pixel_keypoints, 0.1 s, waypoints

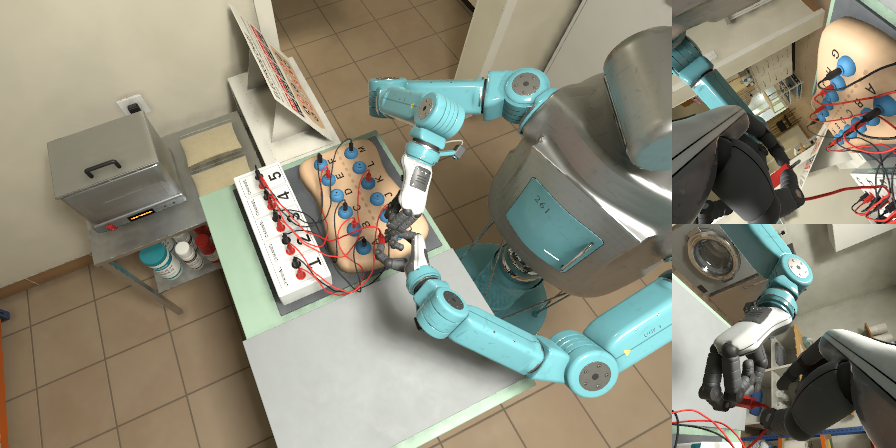R 107 -4 810, -44 54 72, -7 78 -63, 15, tips 15 26 124, 15 68 125, 7 43 74. L 92 34 865, -79 -29 54, -56 70 -44, 0, tips 19 -35 107, 20 -57 108, 7 -44 63. Base. Camera 1896, -3 -45 -89

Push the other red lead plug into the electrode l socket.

R584453522549494521549518517t501499500i500500500m500500500 L593550499540527501543519498t500488493i502512492m500500500 B500500500
